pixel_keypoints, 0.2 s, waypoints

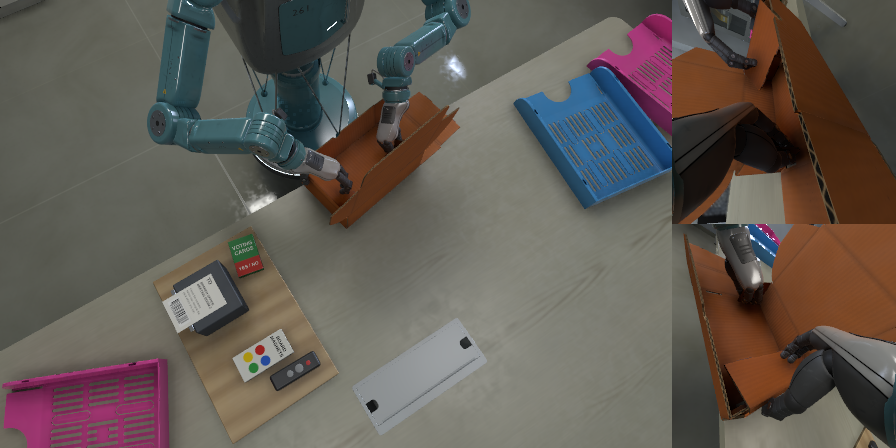R -26 -96 1007, 3 35 94, 98 19 -10, 72, tips 11 3 124, 21 89 125, 5 91 125. L 158 -185 1102, 40 51 76, 42 -84 34, 0, tips 13 -38 124, 19 -49 124, 3 -52 125. Base. Camera 1744, 0 -33 -94

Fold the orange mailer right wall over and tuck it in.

R493408505469431501509451509t505498501i500502500m499500500 L546348512562390512559399512t506469486i501515492m501510495 B500500500
